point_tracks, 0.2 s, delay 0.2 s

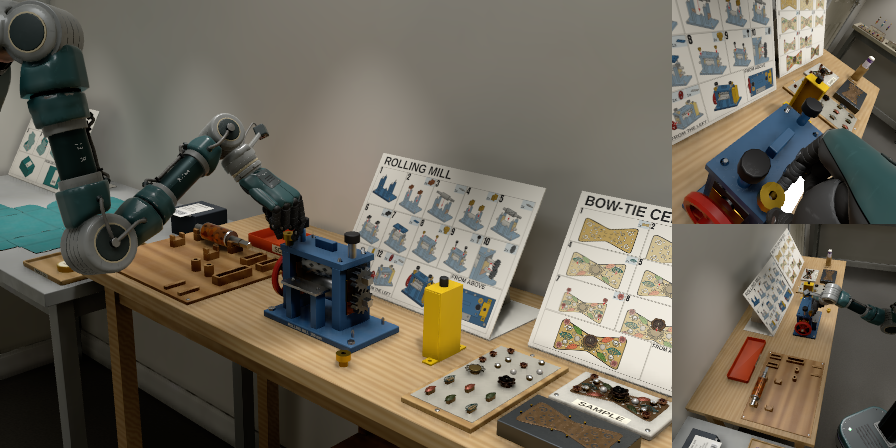R -94 19 1587, 10 89 45, 88 14 -46, 6, tips 14 33 123, 16 63 124, 6 45 62, -10 43 56, -22 42 50. Base. Camera 648, 0 -96 -29
0: (277.5, 175.7, 1.533)
1: (280.0, 232.0, 1.593)
2: (291.7, 234.0, 1.581)
3: (0.014, 0.033, 0.123)
4: (0.016, 0.063, 0.124)
5: (0.006, 0.045, 0.062)
6: (-0.010, 0.043, 0.056)
7: (-0.022, 0.042, 0.050)
base: (0.000, 0.000, 0.000)

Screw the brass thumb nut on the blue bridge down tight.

0: (276.8, 174.7, 1.537)
1: (281.8, 231.1, 1.596)
2: (290.2, 232.8, 1.585)
3: (0.027, 0.061, 0.111)
4: (0.020, 0.037, 0.113)
5: (0.006, 0.044, 0.063)
6: (-0.011, 0.043, 0.056)
7: (-0.021, 0.041, 0.051)
